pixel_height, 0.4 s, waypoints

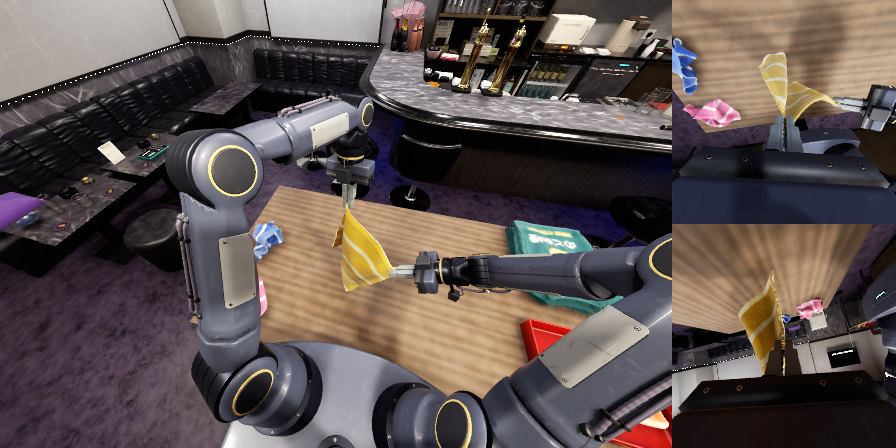R 167 591 315, -81 52 26, -38 -14 -91, 3. L 34 429 439, -1 98 -22, 89 -10 -45, 3. Base. Camera 823, 0 76 65, 100 0 0

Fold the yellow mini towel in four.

R400272248491507484498 L346205374493468504502
